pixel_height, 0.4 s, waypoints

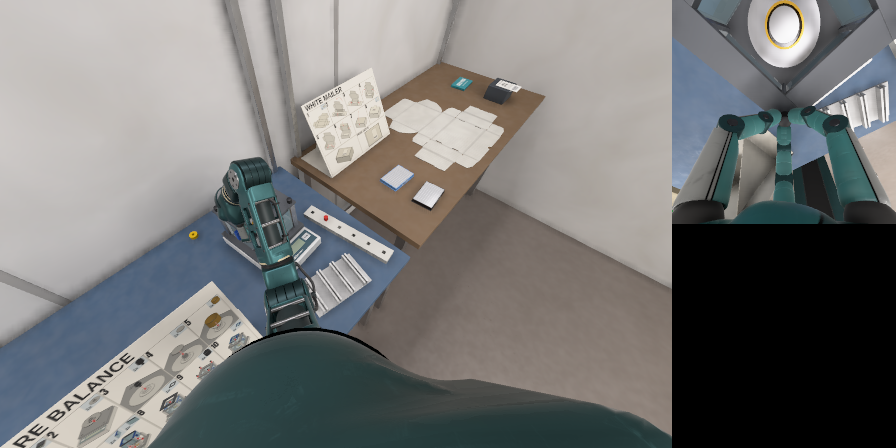R -231 585 401, 1 100 0, 93 0 -36, 10, tips 0 -13 151, 13 7 152, -11 6 151. Base. Camera 781, 0 81 59, 100 0 0

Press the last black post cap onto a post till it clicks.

R250231196501500501506t500496500i503502500m497502500 B500500500
